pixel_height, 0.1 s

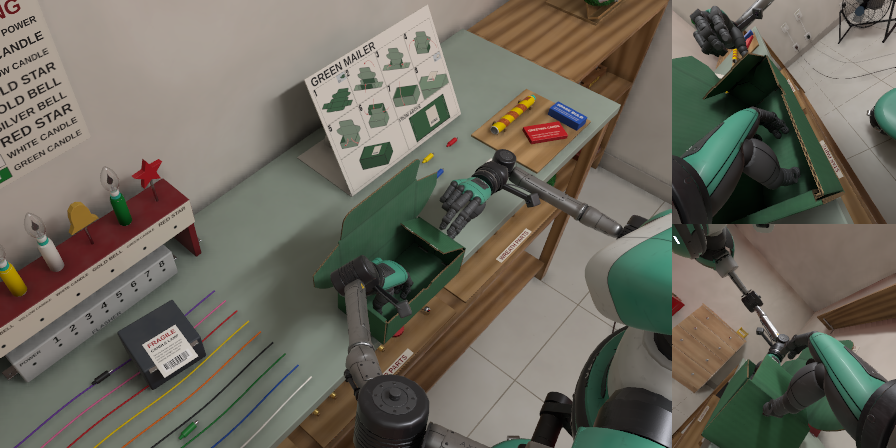R 229 1023 843, -62 48 -62, -22 -86 -45, 80, tips 15 -5 124, 24 89 125, 6 90 125, -10 41 66, -22 39 59. L 107 1125 737, 0 100 1, -66 1 -75, 56, tips 15 -11 124, 24 -82 125, 6 -83 125, -10 -40 66, -21 -39 60. Base. Camera 1142, 0 76 64, 100 0 0

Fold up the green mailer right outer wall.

R447231114500500500481t500518501i500495500m500496500r500500497l501501498 L388306001498500501497t498495501i500499501m501498502r500500499l500500500 B500500500
